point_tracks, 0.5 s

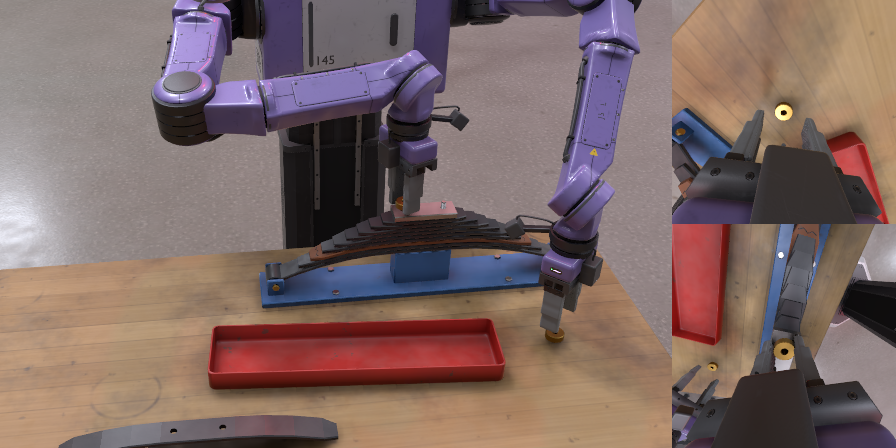R 112 -38 1394, 0 84 54, -52 -47 72, 29. L 347 137 1329, -1 84 55, -60 43 -67, 54. Base. Camera 894, 0 -84 -55
0: (407.2, 133.6, 1.328)
1: (412.2, 206.2, 1.376)
2: (394.9, 192.9, 1.411)
10: (570.2, 247.7, 1.263)
11: (547.7, 323.3, 1.304)
12: (567.9, 299.4, 1.354)
base: (0.000, 0.000, 0.000)

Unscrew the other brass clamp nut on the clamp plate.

0: (407.2, 133.2, 1.328)
1: (414.1, 207.2, 1.372)
2: (393.3, 191.2, 1.414)
10: (570.2, 247.9, 1.264)
11: (547.8, 323.4, 1.304)
12: (568.0, 299.5, 1.354)
